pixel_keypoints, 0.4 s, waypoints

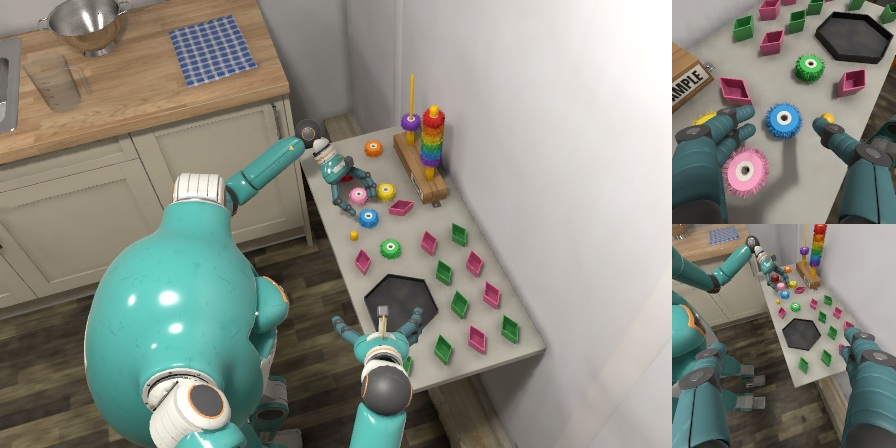R 76 176 1117, 1 -28 96, 100 -4 -2, 126, tips 0 -75 146, 12 74 147, -12 74 147. L 68 -61 1675, 60 77 22, -65 63 -43, 64, tips 0 41 145, 12 -40 146, -12 -40 146. Base. Camera 1349, -7 -62 -78

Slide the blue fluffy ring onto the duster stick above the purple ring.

L505429513518496511540467512t500500500i500500500m500500500 B500500500
